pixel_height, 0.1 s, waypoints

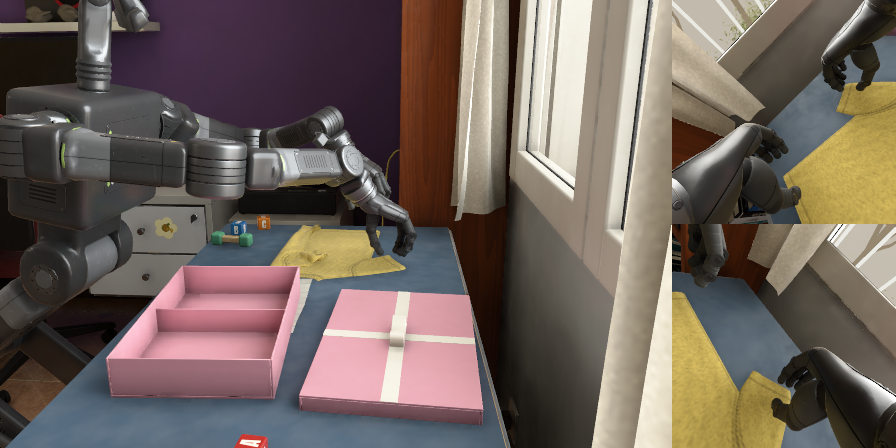R 106 417 1250, 2 100 1, 96 -2 29, 24, tips 16 30 123, 21 67 125, 4 71 125, -12 72 122, -27 74 109. L 66 370 1455, -1 100 0, -96 -1 28, 50, tips 15 -15 124, 21 -79 125, 4 -80 125, -13 -80 122, -28 -82 109. Base. Camera 469, 0 28 96, 100 1 0

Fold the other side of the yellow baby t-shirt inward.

R387253042500501500511t500492502i500504501m500501500r500500500l500500500 L364205098500500500501t500500500i500500500m500500500r500500500l500500500 B500500500
